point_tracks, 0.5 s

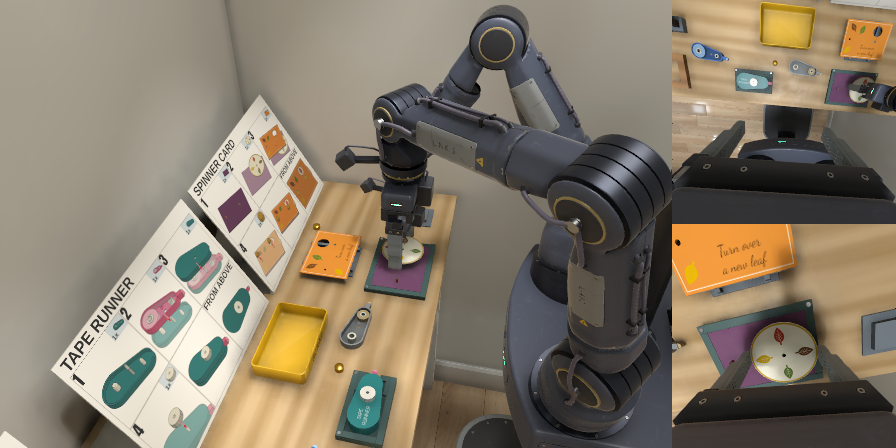R 153 50 1368, 5 78 63, 39 -59 70, 94. L 106 20 964, 5 77 63, 25 -62 74, 110. Base. Camera 955, -5 -77 -63
0: (402.8, 203.2, 1.293)
1: (393.5, 260.8, 1.328)
2: (409.2, 229.9, 1.408)
10: (402.1, 174.0, 0.888)
11: (407.4, 210.8, 1.012)
12: (393.6, 262.3, 0.916)
base: (0.000, 0.000, 0.000)

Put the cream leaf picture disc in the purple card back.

0: (403.7, 206.1, 1.296)
1: (394.7, 262.9, 1.332)
2: (409.7, 233.1, 1.410)
10: (402.2, 174.1, 0.888)
11: (407.4, 210.9, 1.012)
12: (393.6, 262.4, 0.916)
